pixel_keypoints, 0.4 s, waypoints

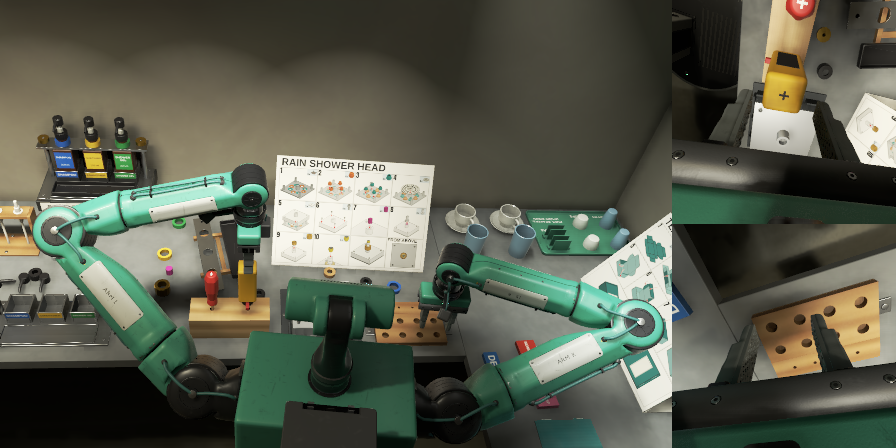R 235 235 1519, -9 72 69, -99 -10 -3, 50. L -195 75 1429, -11 72 68, -9 -69 72, 58. Base. Camera 1306, 9 -72 -69

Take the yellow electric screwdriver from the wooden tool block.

R608598500 L412507516412545515411583515 B500500500
